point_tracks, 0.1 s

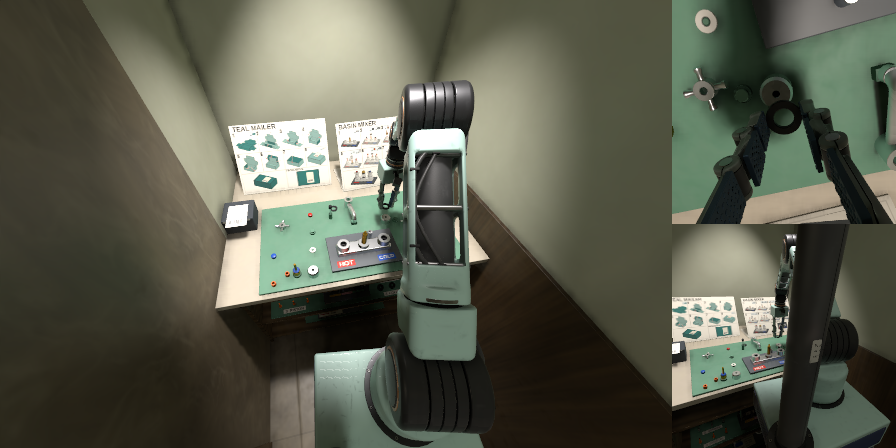R 196 -83 873, 1 65 76, -98 15 -12, 32. Base. Camera 713, 0 -66 -75
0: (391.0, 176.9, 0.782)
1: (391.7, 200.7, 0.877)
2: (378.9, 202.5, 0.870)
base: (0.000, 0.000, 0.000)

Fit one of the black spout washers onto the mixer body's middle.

0: (386.8, 178.8, 0.738)
1: (386.6, 204.2, 0.831)
2: (375.8, 205.7, 0.826)
